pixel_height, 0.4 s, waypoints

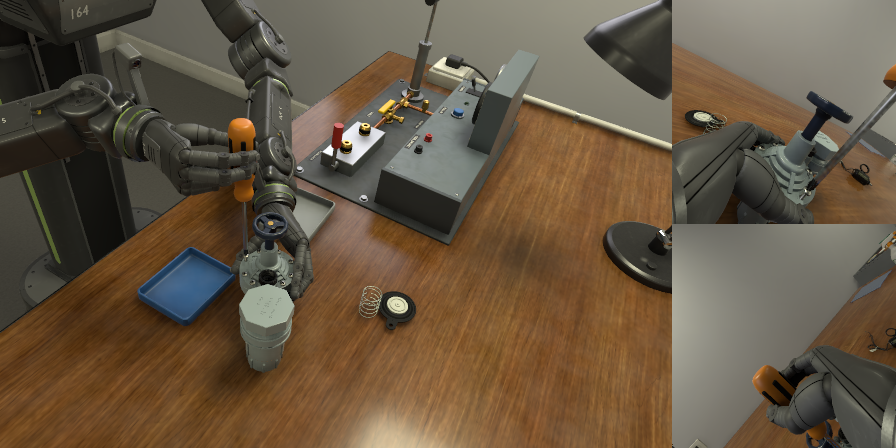R -58 315 452, 99 3 16, 16 -4 -99, 17, tips 13 25 104, 19 54 105, 6 54 104, -8 36 47, -18 35 43. L -33 496 430, -39 31 -87, -91 1 42, 72, tips 12 2 104, 19 -88 105, 3 -78 106, -11 -77 102, -23 -77 90. Camera 566, 8 67 74, 99 -12 0

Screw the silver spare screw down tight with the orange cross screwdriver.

R247156249501538500485t502520493i499491497m499489495r500499500l501499501 L264278069500500501485t502477501i497512503m500512498r500500500l500500500
